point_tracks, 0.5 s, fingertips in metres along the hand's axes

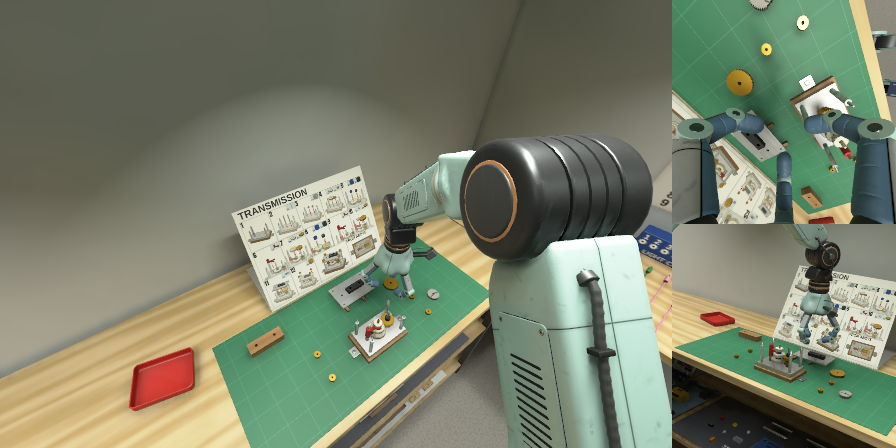R 138 161 758, -1 75 66, -45 59 -68, 48, tips 0 -32 133, 28 16 133, -28 16 133. Base. Camera 724, 0 -75 -66
0: (393.6, 252.8, 0.679)
1: (391.4, 274.8, 0.781)
2: (382.9, 293.7, 0.734)
3 thumb: (0.000, -0.032, 0.133)
4 index: (0.028, 0.016, 0.133)
5 middle: (-0.028, 0.016, 0.133)
base: (0.000, 0.000, 0.000)

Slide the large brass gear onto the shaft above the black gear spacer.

0: (397.2, 244.8, 0.762)
1: (395.5, 265.8, 0.864)
2: (386.3, 281.6, 0.820)
3 thumb: (0.000, -0.031, 0.133)
